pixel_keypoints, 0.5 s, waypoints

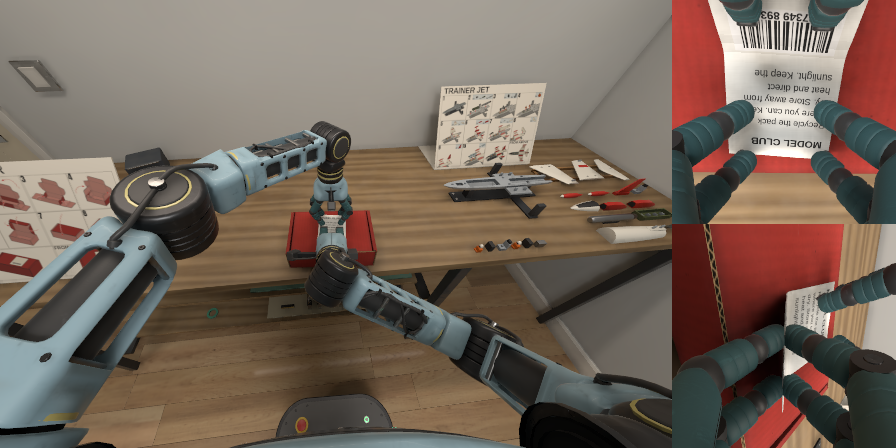R -10 42 573, -1 -20 98, -1 -98 -20, 0, tips 18 -5 131, 19 6 131, -19 4 131, -19 -7 130. L -13 -21 625, 0 67 74, -100 3 -2, 35, tips 19 26 131, 19 -26 131, -19 -26 131, -19 26 131. Base. Head -4 48. Camera 1366, 0 -67 -75

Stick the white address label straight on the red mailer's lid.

R495547499495528499495517499t500513493i500481490m500481489r500517491 L494444524484495521504493521i500500500m500500500r500500500 B500500500
